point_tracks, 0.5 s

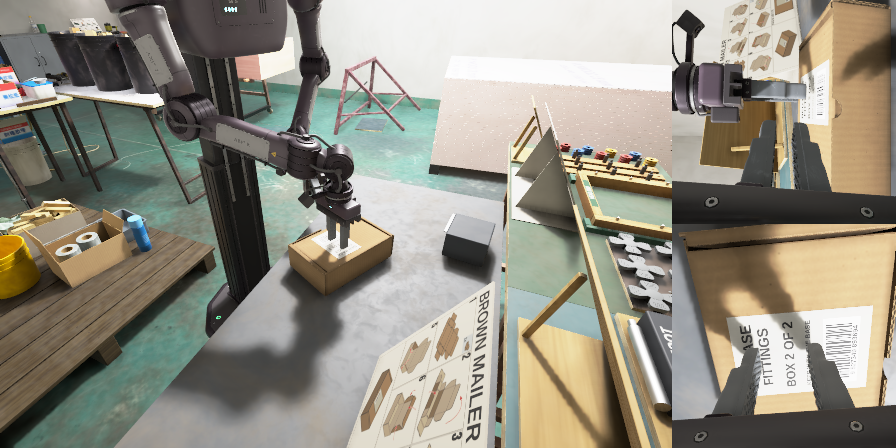R 5 39 856, 0 83 56, -65 -43 63, 36. L -48 -75 955, 26 66 -71, -4 74 67, 12. Base. Camera 605, 0 -83 -56
0: (337.0, 197.0, 0.788)
1: (344.2, 243.5, 0.838)
2: (329.7, 233.4, 0.873)
10: (309.0, 172.9, 1.039)
11: (317.8, 200.9, 0.965)
12: (317.9, 191.8, 0.944)
base: (0.000, 0.000, 0.000)

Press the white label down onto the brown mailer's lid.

0: (334.9, 198.5, 0.805)
1: (347.7, 248.0, 0.842)
2: (322.9, 230.5, 0.903)
10: (308.8, 171.6, 1.041)
11: (317.6, 199.3, 0.966)
12: (317.7, 190.2, 0.945)
